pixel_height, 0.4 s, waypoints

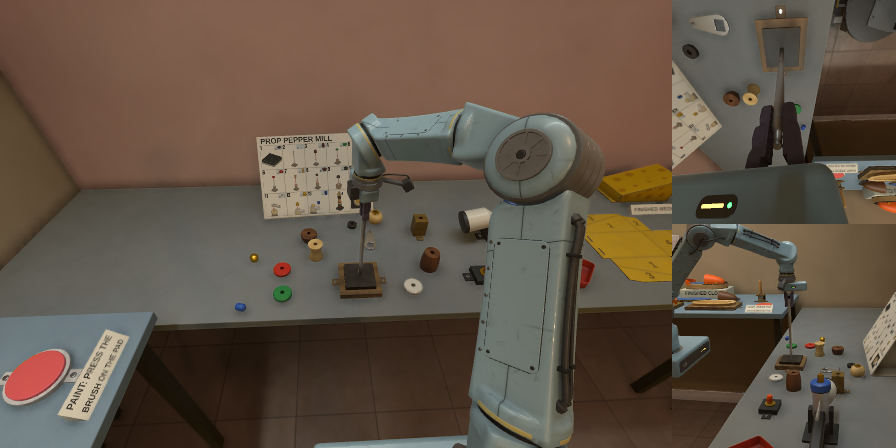R 71 472 577, 1 100 0, 22 0 -97, 10. Camera 738, 0 66 75, 100 0 0

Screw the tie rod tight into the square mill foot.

R363212268501599499490
